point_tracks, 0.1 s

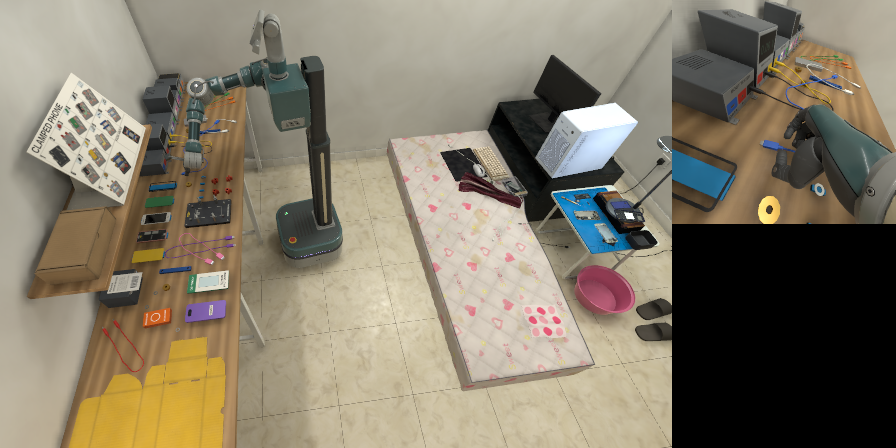R -741 -265 1803, -40 54 74, -14 -83 54, 10, tips 17 29 106, 18 65 108, 6 43 74, -10 41 66, -21 39 59. Base. Camera 1305, -1 -60 -80
0: (188.4, 153.1, 1.715)
1: (185.7, 171.9, 1.795)
2: (186.2, 167.3, 1.812)
3: (0.017, 0.029, 0.106)
4: (0.018, 0.065, 0.108)
5: (0.006, 0.043, 0.074)
6: (-0.010, 0.041, 0.066)
7: (-0.021, 0.039, 0.059)
base: (0.000, 0.000, 0.000)

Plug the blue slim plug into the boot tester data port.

0: (188.3, 153.2, 1.720)
1: (185.5, 172.1, 1.799)
2: (185.8, 167.6, 1.816)
4: (0.017, 0.065, 0.108)
5: (0.006, 0.044, 0.074)
7: (-0.021, 0.040, 0.059)
